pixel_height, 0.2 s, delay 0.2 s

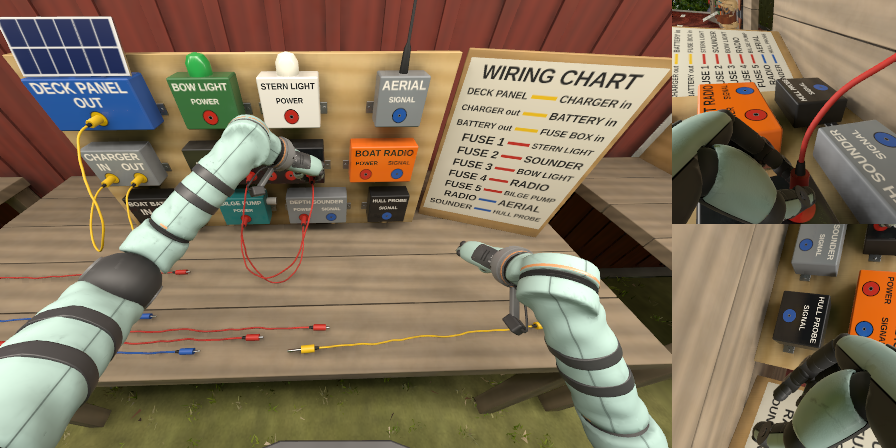R 295 408 319, 50 71 50, -71 0 71, 12, tips 13 22 104, 13 57 105, 5 37 63. L -60 334 509, -2 77 64, -100 0 -3, 2, tips 17 -28 104, 14 -48 105, 6 -38 53. Base. Head 0 36. Camera 561, 0 70 72, 100 0 0

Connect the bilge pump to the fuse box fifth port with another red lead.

R474256152500500500499t500500500i500500500m500500499 L310177225500500500498t498481492i503519491m500500500 B500500500 E499499
